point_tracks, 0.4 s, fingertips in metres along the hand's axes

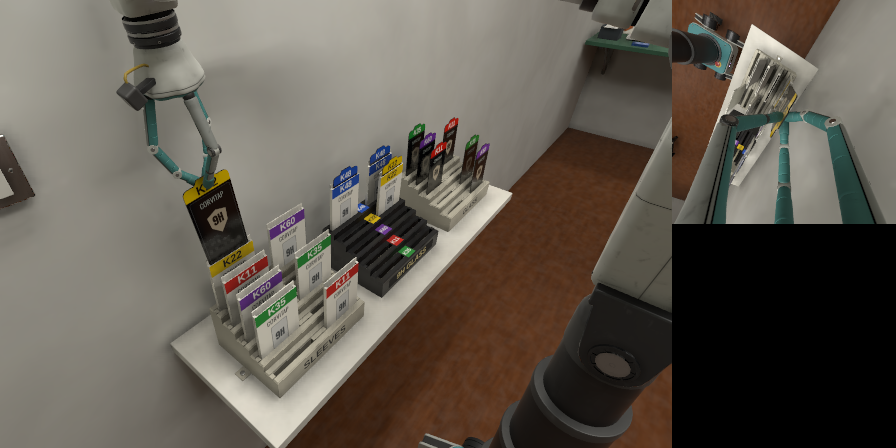R -201 -67 617, 6 75 66, -77 -39 51, 0, tips 0 -7 199, 4 3 199, -4 3 199. Base. Camera 698, 0 -80 -60
0: (178.2, 105.3, 0.537)
1: (207.0, 181.5, 0.612)
2: (199.1, 177.1, 0.622)
3 thumb: (0.000, -0.007, 0.199)
4 index: (0.004, 0.003, 0.199)
5 middle: (-0.004, 0.003, 0.199)
base: (0.000, 0.000, 0.000)

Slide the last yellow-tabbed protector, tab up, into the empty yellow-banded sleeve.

0: (206.9, 144.3, 0.595)
1: (226.7, 213.8, 0.661)
2: (215.4, 207.1, 0.676)
3 thumb: (0.000, 0.005, 0.194)
4 index: (-0.012, -0.007, 0.191)
5 middle: (0.012, -0.007, 0.191)
